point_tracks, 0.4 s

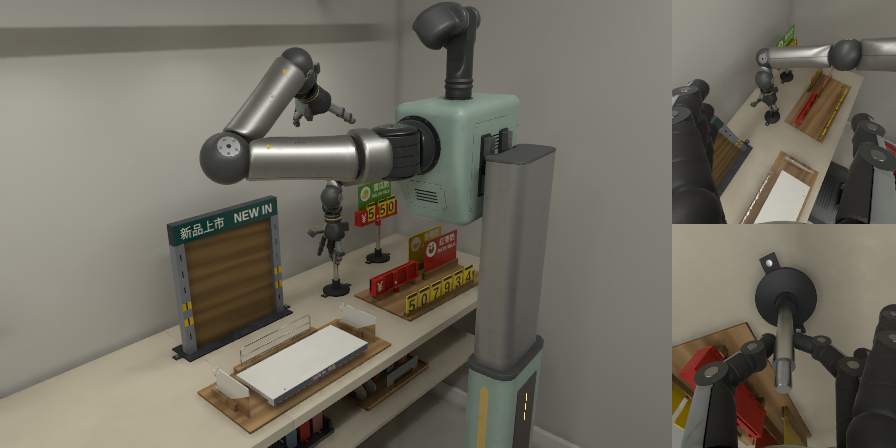R -1 128 1975, 6 94 32, -45 -26 85, 11, tips 0 -15 144, 23 89 140, 0 14 145, -23 78 145. L -33 -287 1477, 23 22 95, 96 13 -27, 126, tips 0 76 145, 23 -74 147, 0 -74 147, -23 -74 147. Base. Camera 898, -2 -94 -33
0: (332.6, 227.1, 1.936)
1: (336.6, 259.9, 1.962)
2: (332.7, 257.2, 1.988)
3: (0.000, -0.015, 0.144)
4: (0.023, 0.089, 0.140)
5: (0.000, 0.014, 0.145)
6: (-0.023, 0.078, 0.145)
10: (310.6, 97.1, 1.363)
11: (349.0, 118.5, 1.458)
12: (297.4, 114.3, 1.496)
13: (0.000, 0.076, 0.145)
14: (0.023, -0.074, 0.147)
15: (0.000, -0.074, 0.147)
16: (-0.023, -0.074, 0.147)
base: (0.000, 0.000, 0.000)

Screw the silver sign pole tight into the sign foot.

0: (332.8, 227.1, 1.936)
1: (336.1, 259.4, 1.967)
2: (333.5, 257.7, 1.983)
3: (0.000, 0.011, 0.130)
5: (0.000, -0.021, 0.125)
6: (-0.023, 0.077, 0.145)
10: (310.4, 97.1, 1.363)
11: (348.9, 118.6, 1.457)
12: (297.3, 114.3, 1.496)
